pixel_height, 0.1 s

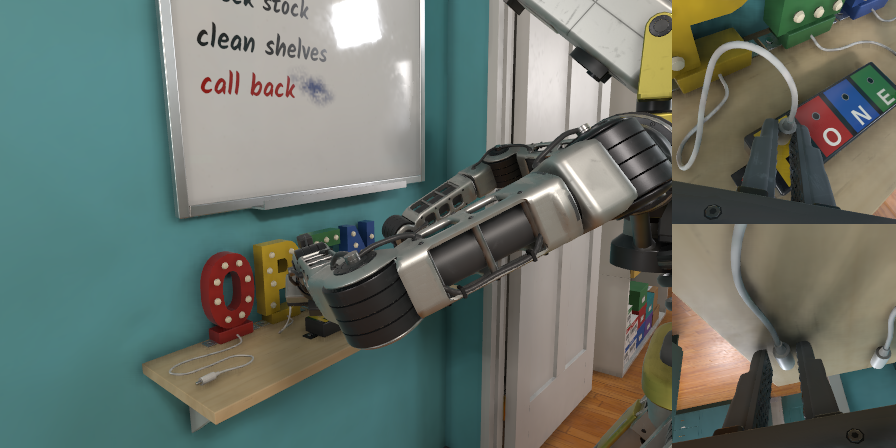R 225 365 1103, 45 79 42, -69 0 73, 21. L -46 328 906, -2 63 77, 100 0 2, 11. Camera 381, -1 17 98, 100 4 0

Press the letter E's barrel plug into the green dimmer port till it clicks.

R433289016500500500500 L318314037496500500489
